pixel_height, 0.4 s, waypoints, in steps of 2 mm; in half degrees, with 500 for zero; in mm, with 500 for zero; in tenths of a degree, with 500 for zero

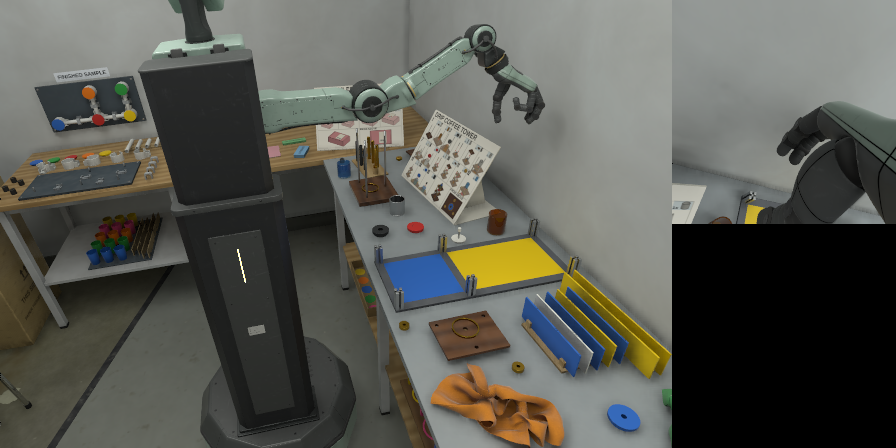R 495 496 1295, 0 100 0, 99 0 -12, 68, tips 20 13 149, 31 99 150, 8 99 150, -13 49 80. Base. Camera 885, -4 54 84, 100 7 0

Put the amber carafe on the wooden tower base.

R508145148500500500501t500499500i500500500m500500500 B500500500
